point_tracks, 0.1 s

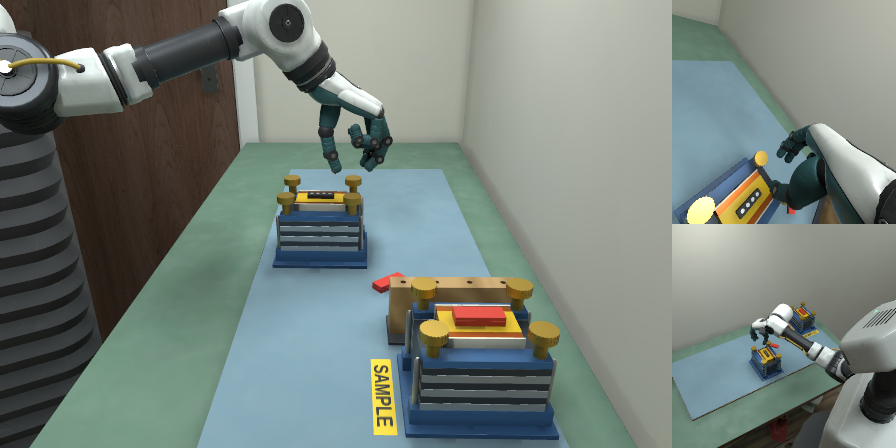R 23 -91 790, 1 91 41, 94 -14 30, 33, tips 15 23 124, 24 71 125, 6 71 125, -10 40 66, -21 39 59. Base. Camera 398, -1 -91 -41
0: (351.0, 77.4, 0.741)
1: (333.9, 162.9, 0.783)
2: (367.4, 159.0, 0.798)
3: (0.015, 0.023, 0.124)
4: (0.024, 0.071, 0.125)
5: (0.006, 0.071, 0.125)
6: (-0.010, 0.040, 0.066)
7: (-0.021, 0.039, 0.059)
base: (0.000, 0.000, 0.000)

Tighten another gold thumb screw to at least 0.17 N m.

0: (351.5, 76.1, 0.750)
1: (337.1, 162.2, 0.785)
2: (364.8, 155.6, 0.814)
4: (0.024, 0.070, 0.125)
7: (-0.022, 0.039, 0.059)
